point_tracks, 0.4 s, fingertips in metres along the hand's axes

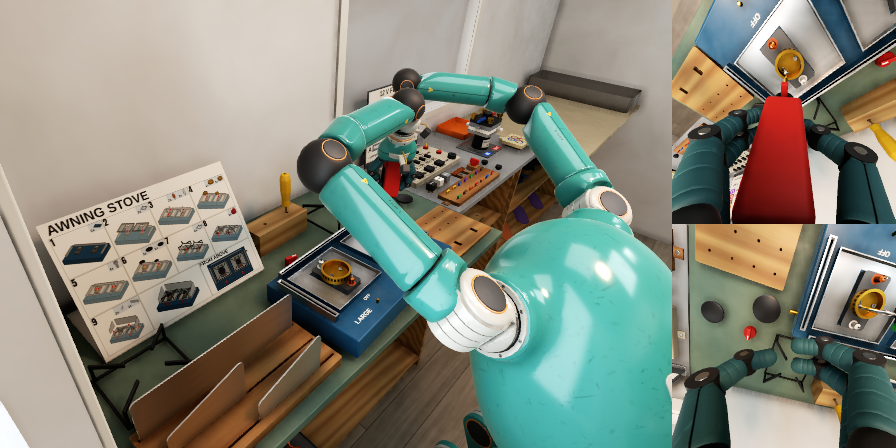R 165 -163 1238, -6 83 56, -36 50 -79, 13, tips 0 -16 130, 12 15 130, -12 14 131. L 134 -104 1104, -7 62 78, -99 3 -11, 35, tips 0 24 144, 12 -28 146, -12 -28 146. Base. Camera 752, 5 -83 -55
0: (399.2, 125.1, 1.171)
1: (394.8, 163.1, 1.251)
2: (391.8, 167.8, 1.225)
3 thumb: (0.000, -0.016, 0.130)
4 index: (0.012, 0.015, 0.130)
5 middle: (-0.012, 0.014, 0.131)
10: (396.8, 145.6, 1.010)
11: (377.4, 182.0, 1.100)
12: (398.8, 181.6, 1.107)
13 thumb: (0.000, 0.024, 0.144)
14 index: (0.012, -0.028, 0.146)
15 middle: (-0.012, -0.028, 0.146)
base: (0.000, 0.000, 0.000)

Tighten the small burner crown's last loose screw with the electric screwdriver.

0: (399.3, 125.1, 1.171)
1: (394.8, 163.1, 1.251)
2: (391.9, 167.8, 1.225)
3 thumb: (0.000, -0.015, 0.130)
5 middle: (-0.012, 0.015, 0.131)
10: (398.2, 145.4, 1.008)
11: (381.6, 181.8, 1.099)
12: (397.2, 181.5, 1.104)
13 thumb: (0.000, -0.010, 0.128)
14 index: (0.012, 0.003, 0.135)
15 middle: (-0.012, 0.003, 0.134)
